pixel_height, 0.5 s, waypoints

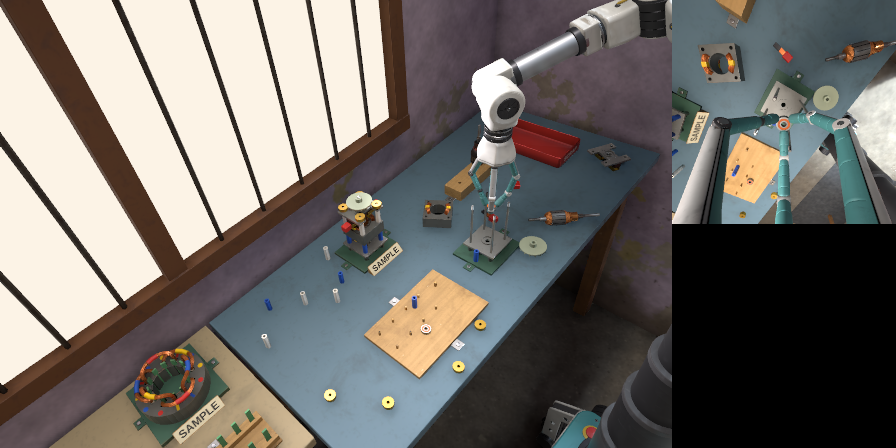R 262 842 909, 0 100 0, 69 0 -72, 18, tips 0 -15 199, 13 8 199, -15 8 199. Base. Camera 1004, -10 68 73, 99 15 0

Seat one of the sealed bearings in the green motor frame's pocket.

R489213133500500500485t500508498i489494496m511494496 B500500500
